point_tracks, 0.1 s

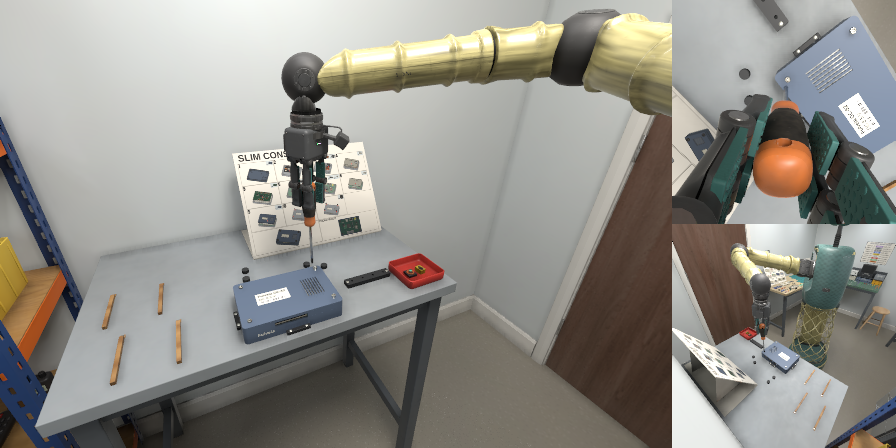R -59 -60 669, -2 89 46, -50 39 -77, 30. Base. Camera 472, 1 -90 -44
0: (306.2, 139.4, 0.614)
1: (314.0, 191.7, 0.688)
2: (300.9, 199.1, 0.650)
base: (0.000, 0.000, 0.000)

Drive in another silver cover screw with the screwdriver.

0: (308.8, 141.6, 0.612)
1: (315.7, 194.4, 0.683)
2: (304.9, 200.7, 0.651)
